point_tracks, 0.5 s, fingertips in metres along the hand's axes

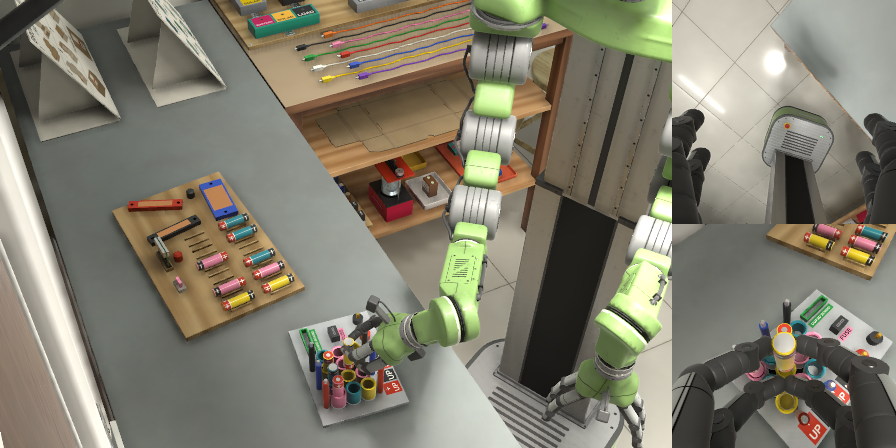R 38 231 1596, -61 30 73, 45 -62 64, 15, tips 18 -15 146, 18 16 146, -18 6 143, -18 -6 143. L 432 328 1458, 1 72 70, -93 -24 26, 126, tips 18 74 147, 18 -74 147, -18 -74 147, -18 74 147. Base. Camera 1415, -1 -72 -70
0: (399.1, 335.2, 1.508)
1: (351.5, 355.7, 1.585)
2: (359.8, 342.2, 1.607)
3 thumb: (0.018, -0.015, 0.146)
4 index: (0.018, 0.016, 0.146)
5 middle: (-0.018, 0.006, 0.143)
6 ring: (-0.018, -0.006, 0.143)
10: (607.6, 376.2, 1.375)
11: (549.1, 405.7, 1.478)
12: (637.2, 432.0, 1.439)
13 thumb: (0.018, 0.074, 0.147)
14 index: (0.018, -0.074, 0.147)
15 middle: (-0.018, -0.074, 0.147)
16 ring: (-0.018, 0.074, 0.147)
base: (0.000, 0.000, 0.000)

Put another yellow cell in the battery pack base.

0: (398.1, 346.3, 1.531)
1: (353.0, 363.2, 1.612)
2: (357.7, 355.5, 1.625)
3 thumb: (0.018, -0.004, 0.142)
4 index: (0.018, 0.000, 0.140)
5 middle: (-0.018, 0.000, 0.140)
6 ring: (-0.018, 0.000, 0.140)
10: (607.6, 376.1, 1.375)
11: (549.2, 405.7, 1.478)
12: (637.3, 431.9, 1.439)
